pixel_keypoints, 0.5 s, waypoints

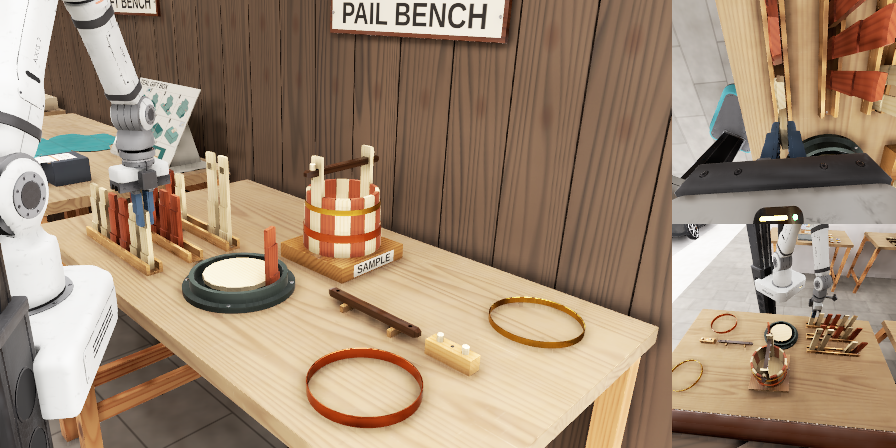R -405 -10 1253, -1 94 35, 73 -23 64, 10. Base. Camera 547, 1 -94 -35

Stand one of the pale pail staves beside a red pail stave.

R302393494304477496313474491 B500500500
